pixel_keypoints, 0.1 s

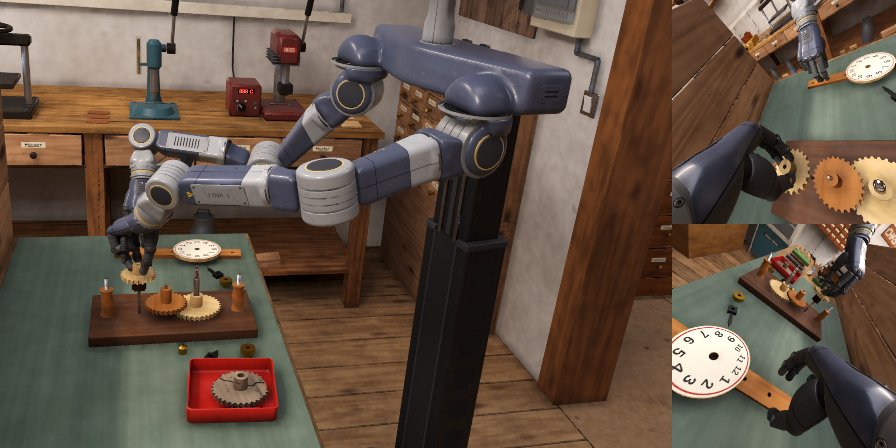R -447 32 1721, -9 92 38, 17 39 -91, 48, tips 15 15 124, 24 79 126, 6 78 125, -10 40 66, -21 39 60. L -384 80 1403, -10 91 39, 76 33 -56, 13, tips 14 -32 124, 24 -59 126, 6 -60 125, -10 -43 56, -22 -42 51. Base. Camera 777, 9 -92 -38

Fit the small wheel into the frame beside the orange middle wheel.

R313448500314511498312526502t500501500i500500500m500500500r500500499l500500500 L303493507307579510301573505t501486496i498508497m500507497r500501500l501500501 B500500500
